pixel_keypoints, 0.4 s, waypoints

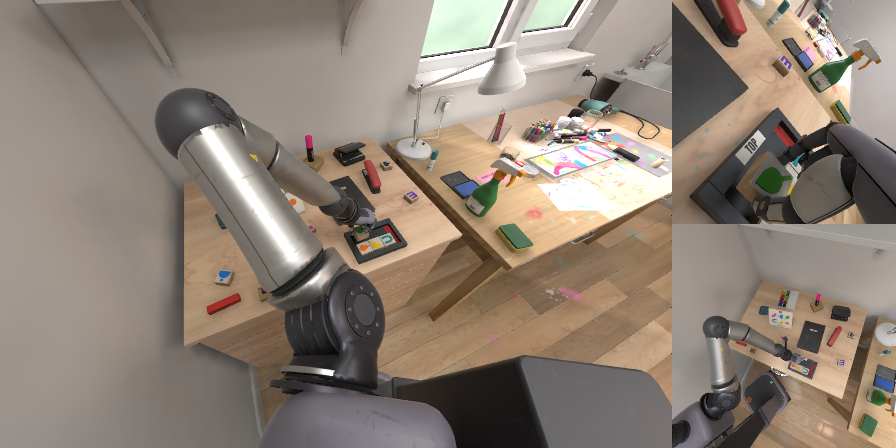R 76 19 684, 0 62 78, 92 -30 24, 22, tips 13 15 104, 13 62 106, 6 38 53, -8 36 47. Base. Head -83 52. Camera 1409, 0 -62 -79

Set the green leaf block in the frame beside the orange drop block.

R526469520519513515527508509t501518496i501483496m500500500r500500500 B500500500
